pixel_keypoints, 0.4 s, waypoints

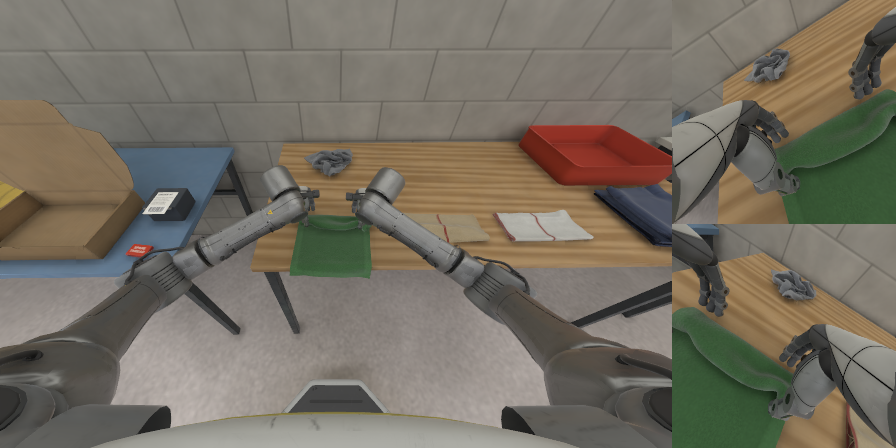R 76 -24 777, -14 71 69, -5 -70 71, 63, tips 12 11 134, 25 90 136, 7 90 135, -11 91 131. L -94 -32 783, 14 71 69, -4 70 -72, 63, tips 12 -11 134, 25 -90 136, 7 -90 135, -11 -91 131. Base. Head 0 49. Camera 622, 0 -66 -75

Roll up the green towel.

R529442518523494519521478502t502512500i500489500m500488500r500488500 L463439517470491517473475502t502489500i500511500m500512500r500512500 B500500500
